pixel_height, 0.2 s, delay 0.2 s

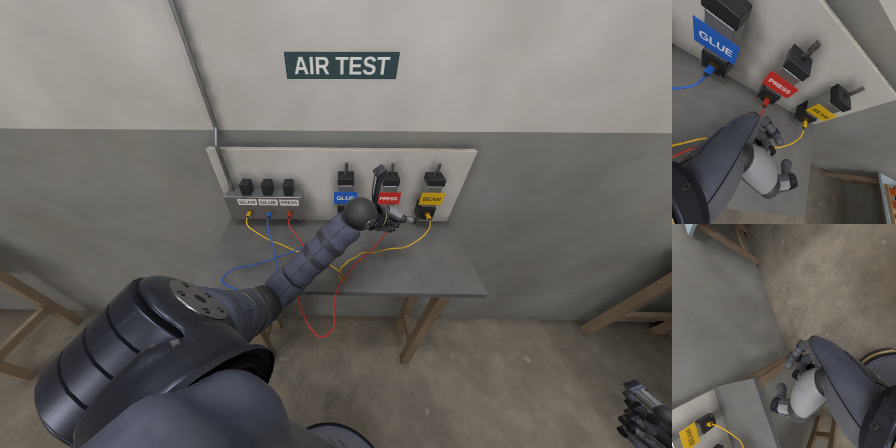R 483 458 99, -17 25 95, 56 82 -12, 13, tips 18 27 107, 18 67 107, 6 43 75, -10 40 66, -21 39 59. L 211 418 484, 93 36 7, 25 -48 -84, 13, tips 17 -27 106, 17 -66 108, 6 -43 74, -10 -41 66, -21 -39 60. Base. Head 39 42. Camera 606, 0 67 74, 100 0 0

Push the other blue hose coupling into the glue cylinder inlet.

done
